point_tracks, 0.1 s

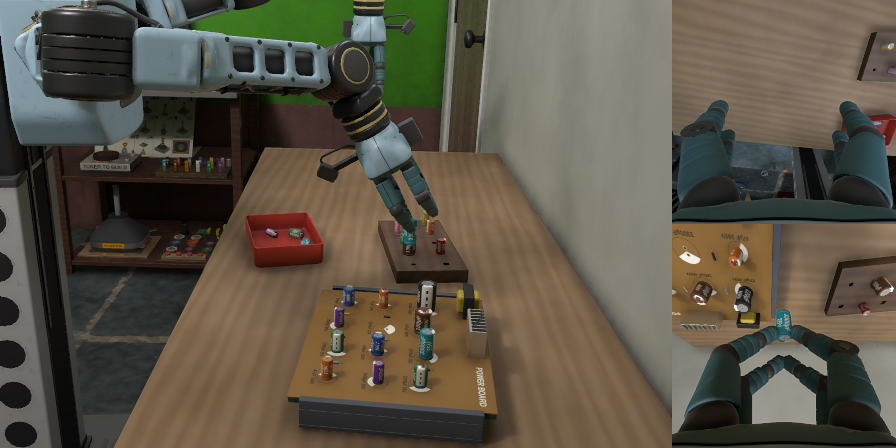R 112 -13 999, 49 81 33, 0 -38 93, 9, tips 18 -12 130, 19 13 131, -19 4 127, -19 -5 127. L 60 -277 1470, -2 94 35, 8 35 -93, 112, tips 19 66 131, 19 -66 131, -19 -66 131, -19 66 131. Base. Camera 480, 2 -94 -35
0: (375.7, 138.2, 0.960)
1: (419.1, 217.2, 0.986)
2: (416.9, 209.3, 1.013)
3: (0.018, -0.012, 0.130)
4: (0.019, 0.013, 0.131)
5: (-0.019, 0.004, 0.127)
6: (-0.019, -0.005, 0.127)
10: (367.3, 21.1, 1.429)
11: (369.4, 89.4, 1.409)
12: (361.4, 78.1, 1.532)
13: (0.019, 0.066, 0.131)
14: (0.019, -0.066, 0.131)
15: (-0.019, -0.066, 0.131)
16: (-0.019, 0.066, 0.131)
base: (0.000, 0.000, 0.000)

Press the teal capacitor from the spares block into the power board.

0: (360.1, 153.2, 0.910)
1: (401.0, 241.7, 0.917)
2: (406.4, 235.9, 0.934)
3: (0.018, 0.018, 0.111)
4: (0.019, -0.031, 0.094)
5: (-0.019, -0.029, 0.098)
6: (-0.019, 0.029, 0.098)
10: (367.3, 21.1, 1.429)
11: (369.4, 89.3, 1.409)
12: (361.5, 78.0, 1.532)
